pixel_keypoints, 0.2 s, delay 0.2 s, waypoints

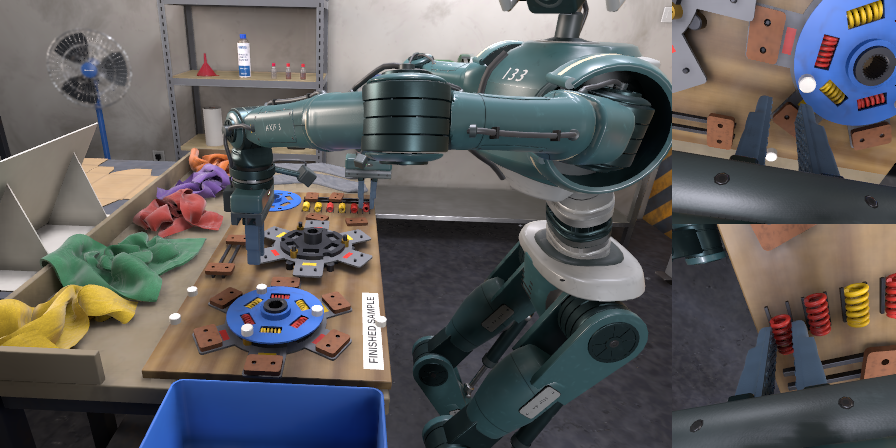R 76 -52 1165, -2 91 41, -100 -5 5, 15. L -133 48 772, -3 92 40, -5 40 -92, 22. Base. Camera 455, 2 -91 -40

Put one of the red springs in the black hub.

R531383483532454485524454484 L418440501418550500422533500 B500500500
